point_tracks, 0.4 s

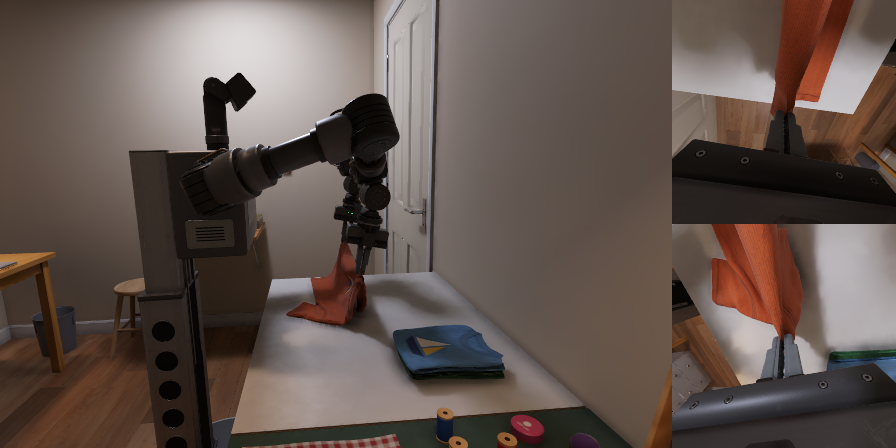R 67 126 1031, -18 97 16, 98 16 11, 4. L 33 59 1396, -17 97 16, -98 -16 -11, 4. Base. Camera 468, -2 -98 -18
0: (367.3, 226.6, 1.012)
1: (354.9, 267.8, 1.030)
2: (363.3, 269.1, 1.032)
10: (349.7, 207.4, 1.377)
11: (340.8, 238.2, 1.395)
12: (347.0, 239.1, 1.397)
base: (0.000, 0.000, 0.000)

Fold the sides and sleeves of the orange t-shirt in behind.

0: (376.4, 233.5, 1.018)
1: (362.5, 274.0, 1.035)
2: (370.5, 275.5, 1.038)
10: (356.7, 212.5, 1.383)
11: (346.8, 242.7, 1.401)
12: (352.2, 243.8, 1.403)
